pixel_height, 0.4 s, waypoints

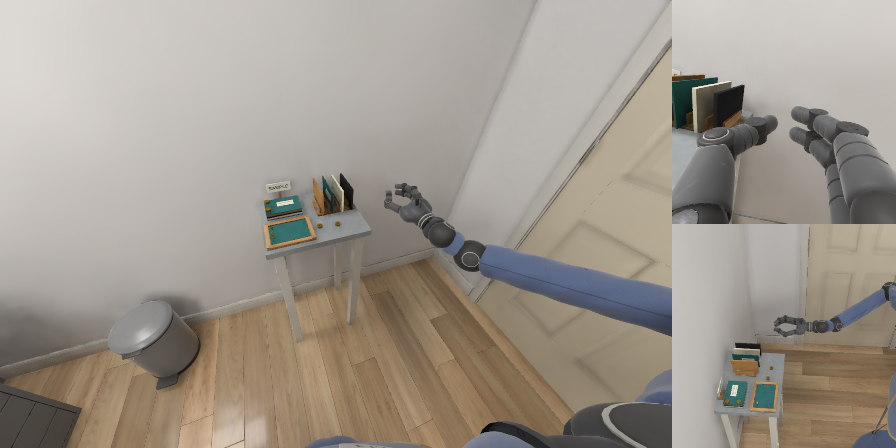R 223 468 736, -35 2 94, 92 -18 35, 16, tips 0 -20 176, 15 18 178, -15 18 178. Base. Camera 589, 0 65 76, 100 0 0

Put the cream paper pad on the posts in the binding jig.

R356201082496504520501t500500500i500501500m500501500 B500500500
